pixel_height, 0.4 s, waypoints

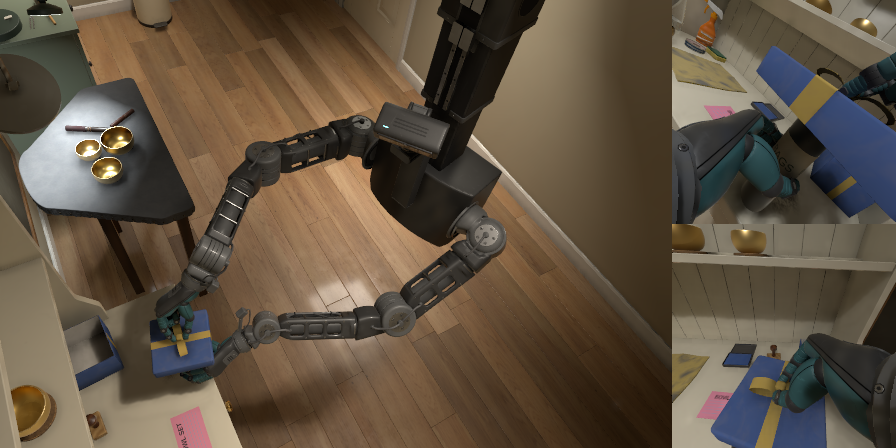R -273 1159 462, 12 86 -49, -97 0 -24, 4, tips 16 32 124, 17 58 126, 6 45 63, -10 43 56. L -274 1291 457, -93 34 16, 18 0 98, 45, tips 15 -16 124, 21 -75 125, 4 -77 125, -13 -77 122. Base. Camera 1379, 8 82 57, 100 -9 0

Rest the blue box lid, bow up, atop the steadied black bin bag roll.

R178337209500500500496t502512496i501488496m500500500r500500500 L185356087500500500485t501487498i500507499m500503500r500502499 B500500500
